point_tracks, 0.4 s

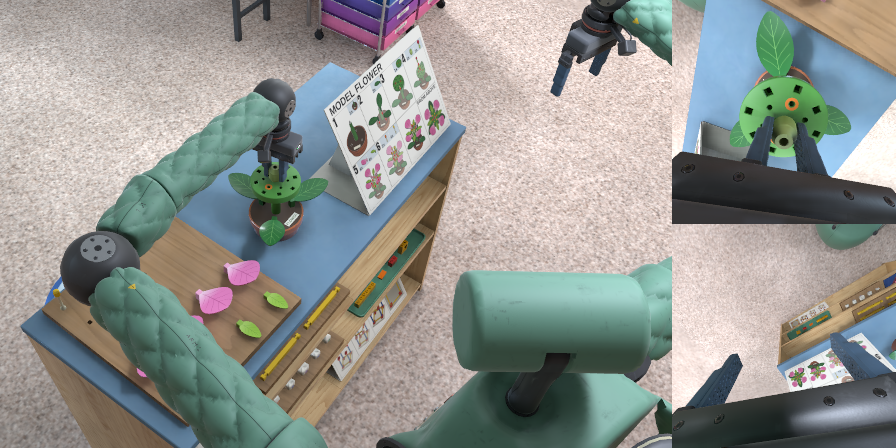R 489 -295 1399, -5 64 77, -80 43 -42, 110. L -135 -114 1531, -5 63 77, -91 -34 22, 26. Camera 1293, 5 -64 -77
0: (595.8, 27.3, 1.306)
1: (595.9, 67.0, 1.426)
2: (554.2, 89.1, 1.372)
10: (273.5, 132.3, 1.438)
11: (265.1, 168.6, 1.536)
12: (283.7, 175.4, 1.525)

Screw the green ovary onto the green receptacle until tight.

0: (595.8, 27.3, 1.306)
1: (596.0, 67.0, 1.425)
2: (554.3, 89.1, 1.371)
10: (273.3, 132.5, 1.438)
11: (273.2, 169.1, 1.537)
12: (275.2, 175.4, 1.525)
